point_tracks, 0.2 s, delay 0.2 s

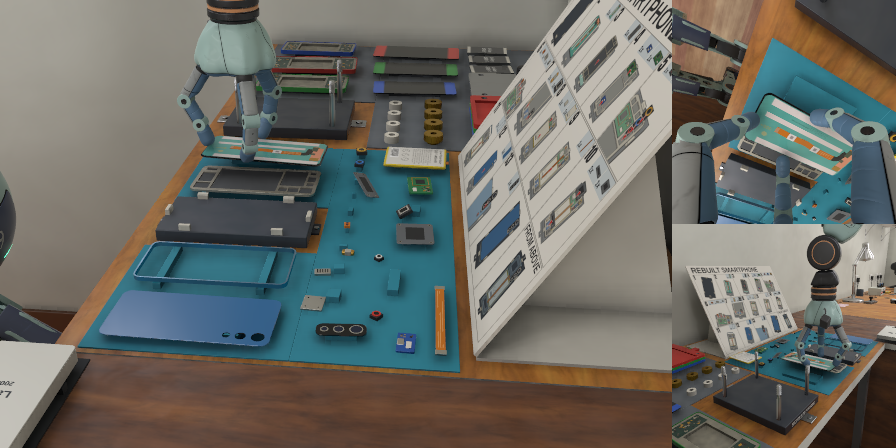R -121 -106 949, -2 88 48, 99 9 -12, 66, tips 0 -39 144, 37 20 145, -37 20 145. Base. Camera 399, 0 -88 -47
0: (233.6, 42.1, 0.892)
1: (204.4, 135.1, 0.954)
2: (271.6, 140.3, 0.944)
3: (0.000, -0.039, 0.144)
4: (0.037, 0.020, 0.145)
5: (-0.037, 0.020, 0.145)
base: (0.000, 0.000, 0.000)

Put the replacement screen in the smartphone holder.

0: (214.5, 63.1, 0.793)
1: (182.7, 164.1, 0.852)
2: (245.2, 171.8, 0.848)
4: (0.032, 0.019, 0.145)
5: (-0.032, 0.019, 0.145)
